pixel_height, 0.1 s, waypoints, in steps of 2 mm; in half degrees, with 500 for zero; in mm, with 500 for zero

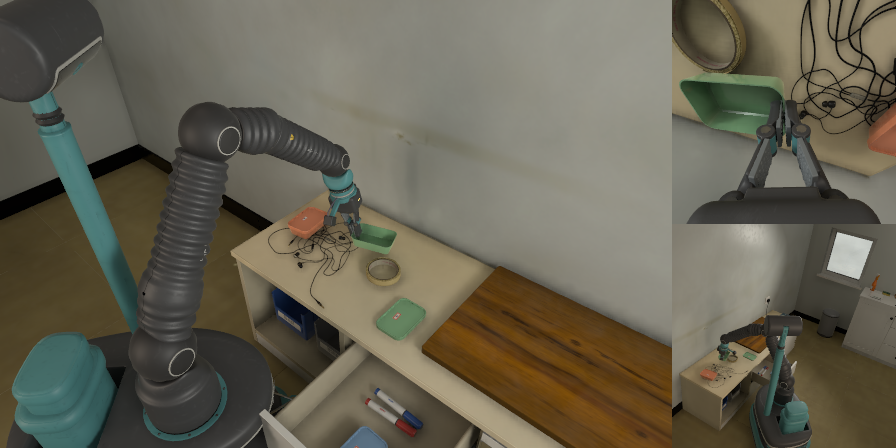R 17 808 1017, 21 98 6, -90 18 40, 1. Camera 1282, -3 61 79, 100 4 0

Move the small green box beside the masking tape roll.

R346228236500502501499
